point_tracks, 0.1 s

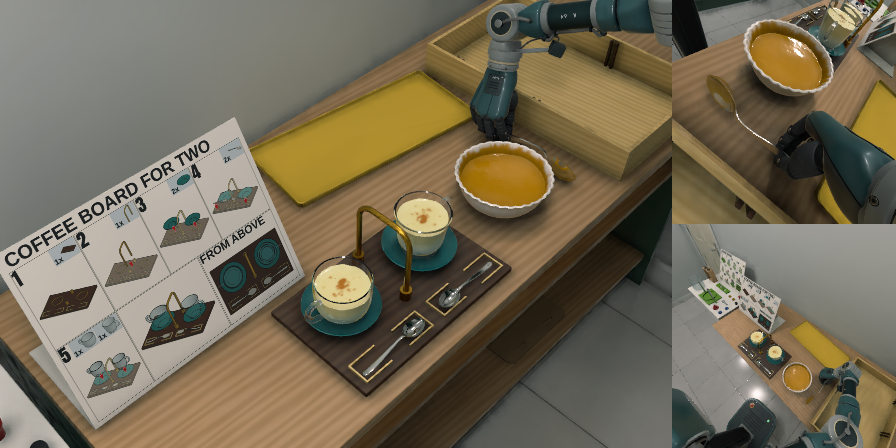R 339 -181 1651, 29 60 75, -54 75 -39, 0, tips 16 38 124, 22 54 125, 5 52 125, -12 46 120, -28 51 109. Base. Camera 1090, -1 -69 -72
0: (496.4, 89.6, 1.561)
1: (507.0, 129.1, 1.655)
2: (502.4, 136.2, 1.647)
3: (0.016, 0.038, 0.124)
4: (0.022, 0.054, 0.125)
5: (0.005, 0.052, 0.125)
6: (-0.012, 0.046, 0.120)
7: (-0.028, 0.051, 0.109)
base: (0.000, 0.000, 0.000)

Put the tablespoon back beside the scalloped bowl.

0: (496.4, 89.5, 1.561)
1: (507.2, 128.7, 1.655)
2: (502.2, 136.5, 1.646)
3: (0.016, 0.037, 0.124)
4: (0.022, 0.056, 0.125)
5: (0.005, 0.054, 0.125)
6: (-0.012, 0.048, 0.120)
7: (-0.028, 0.053, 0.109)
